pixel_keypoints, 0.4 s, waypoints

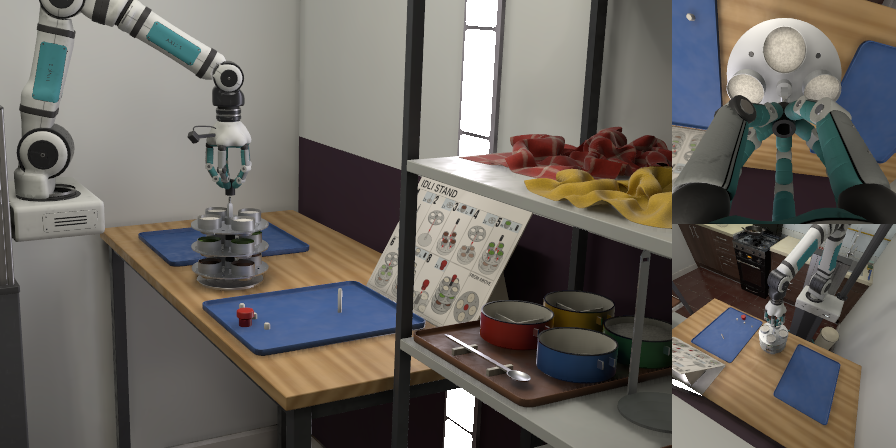R -256 -101 2286, -1 97 24, 25 -23 94, 18, tips 0 -16 146, 15 -5 146, 10 14 146, -10 15 146, -17 -5 146. Base. Camera 707, 2 -97 -24

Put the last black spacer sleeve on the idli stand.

R393378502392453505395450499t500507496i488502494m491491494r508491494l510505494 B500500500
